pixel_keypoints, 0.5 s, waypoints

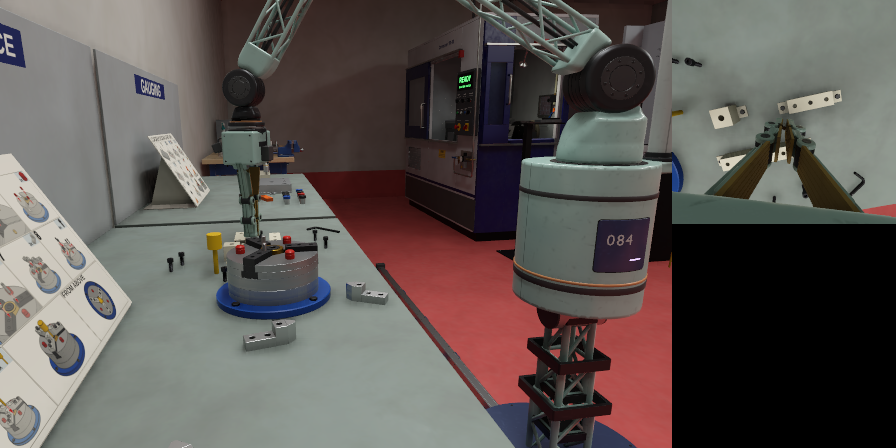R -214 9 1152, 1 98 22, 19 -22 96, 6. Camera 307, -1 -98 -22

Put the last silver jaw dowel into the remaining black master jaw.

R425396336426480342429477338
